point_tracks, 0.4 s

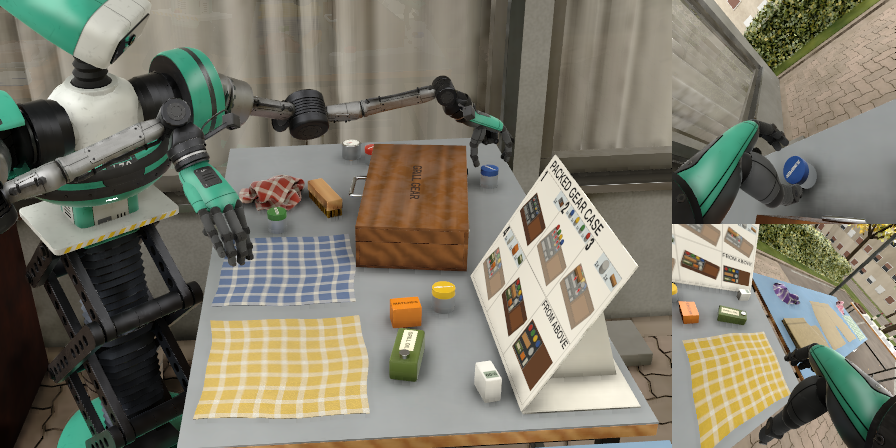R -184 30 1384, 3 89 46, 64 34 -69, 96, tips 15 -12 123, 21 106 124, 4 106 125, -13 107 122, -28 104 102. L 383 -162 2044, 12 87 48, -96 23 -17, 60, tips 15 -9 124, 24 -84 126, 6 -84 125, -10 -40 66, -22 -39 60. Base. Camera 1702, -3 -89 -46
0: (218.4, 175.3, 1.329)
1: (206.7, 228.9, 1.424)
2: (244.8, 253.3, 1.344)
3: (0.015, -0.012, 0.123)
4: (0.021, 0.106, 0.124)
5: (0.004, 0.106, 0.125)
6: (-0.013, 0.107, 0.122)
7: (-0.028, 0.104, 0.102)
10: (488.2, 112.3, 1.987)
11: (474.8, 161.1, 2.038)
12: (504.8, 154.2, 2.051)
13: (0.015, -0.009, 0.124)
14: (0.024, -0.084, 0.126)
15: (0.006, -0.084, 0.125)
16: (-0.010, -0.040, 0.066)
17: (-0.022, -0.039, 0.060)
base: (0.000, 0.000, 0.000)

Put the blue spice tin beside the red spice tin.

0: (218.3, 175.3, 1.329)
1: (206.6, 228.9, 1.424)
2: (244.7, 253.2, 1.344)
10: (488.0, 116.7, 1.992)
11: (474.7, 165.3, 2.043)
12: (504.5, 158.3, 2.056)
13: (0.015, -0.010, 0.124)
15: (0.006, -0.084, 0.126)
